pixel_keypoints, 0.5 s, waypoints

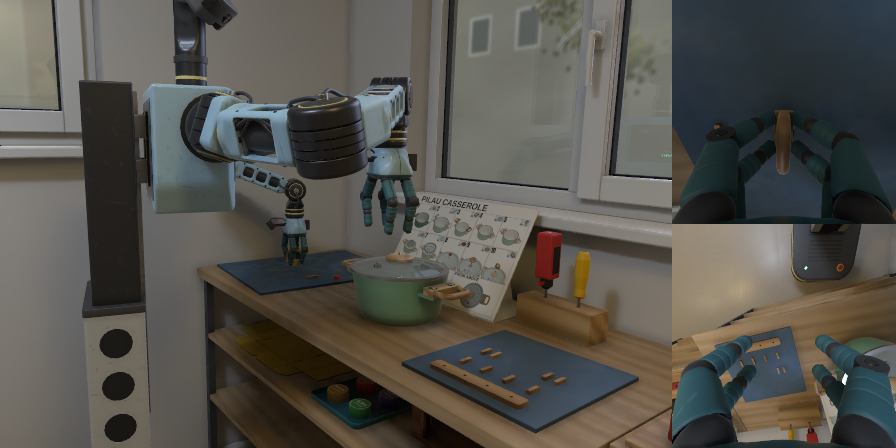R 92 -3 985, -1 99 16, -37 -15 92, 65, tips 19 -41 131, 19 40 131, -19 40 131, -19 -40 131. L -132 110 1737, -1 99 16, -41 -15 90, 13, tips 19 15 130, 19 -15 131, -19 -15 130, -19 15 131. Base. Camera 446, 1 -99 -16

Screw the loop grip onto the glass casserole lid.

R552396500t500500500i500500500m500500500r500500500 L495469409493529407496530413t500480491i500532481m500529484r500471484 B500500500
